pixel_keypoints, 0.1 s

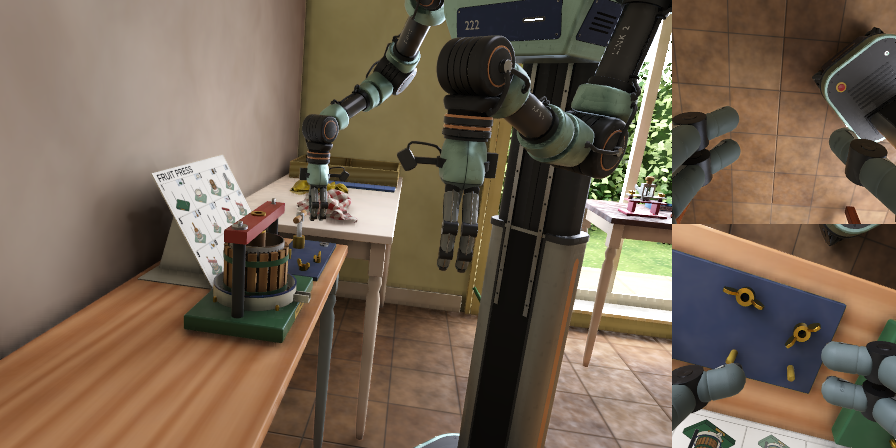R -56 -16 1312, -7 97 25, 20 26 -95, 42, tips 0 -31 130, 12 29 130, -12 29 131. L 153 35 658, -7 97 25, 13 -24 96, 56, tips 0 38 145, 12 -36 147, -12 -36 147. Base. Camera 1228, 7 -97 -25

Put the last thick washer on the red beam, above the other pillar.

R484432541479491539484500541t500500500i500500500m500500500 L625404500610526503615551496t500500500i500500500m500500500 B500500500
